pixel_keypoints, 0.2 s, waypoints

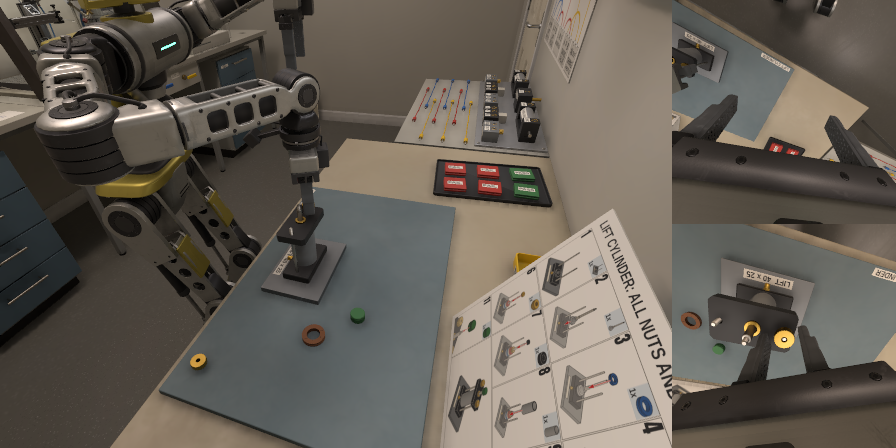R -54 -42 684, 5 80 60, -13 -59 80, 35. L -86 -359 763, 5 80 60, 7 -60 80, 110. Base. Camera 526, -5 -80 -60

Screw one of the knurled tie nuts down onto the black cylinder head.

R465379500471470521470462480 L452152501 B499500500
